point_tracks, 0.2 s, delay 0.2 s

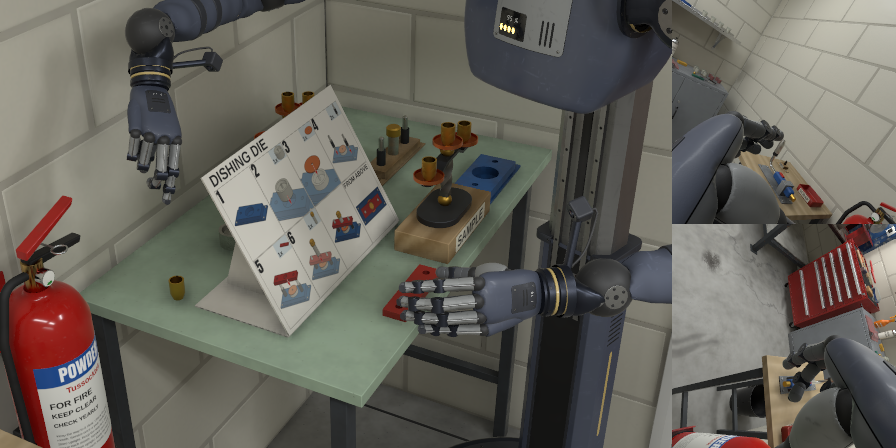R -274 -66 1462, -26 89 39, 42 46 -78, 73, tips 15 -6 124, 20 100 125, 5 64 115, -10 40 66, -21 39 60. L 114 73 1210, -89 -5 46, 46 -16 87, 96, tips 15 12 123, 21 -106 124, 4 -106 125, -13 -107 122, -28 -104 102. Base. Camera 989, -2 -86 -51
0: (168.5, 104.5, 1.416)
1: (145.0, 166.0, 1.498)
2: (161.7, 192.3, 1.426)
3: (0.015, -0.006, 0.124)
4: (0.020, 0.100, 0.125)
5: (0.005, 0.064, 0.115)
6: (-0.010, 0.040, 0.066)
7: (-0.021, 0.039, 0.060)
10: (520.1, 288.8, 1.155)
11: (443.4, 271.8, 1.261)
12: (407.8, 291.8, 1.160)
13: (0.015, 0.012, 0.123)
14: (0.021, -0.106, 0.124)
15: (0.004, -0.106, 0.125)
16: (-0.013, -0.107, 0.122)
17: (-0.028, -0.104, 0.102)
base: (0.000, 0.000, 0.000)

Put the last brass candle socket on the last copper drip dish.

0: (168.6, 104.3, 1.416)
1: (143.0, 162.8, 1.507)
2: (164.0, 195.7, 1.417)
3: (0.015, -0.012, 0.123)
4: (0.023, 0.105, 0.124)
5: (0.007, 0.106, 0.125)
10: (520.1, 288.6, 1.155)
11: (443.4, 271.7, 1.261)
12: (407.8, 291.6, 1.160)
base: (0.000, 0.000, 0.001)
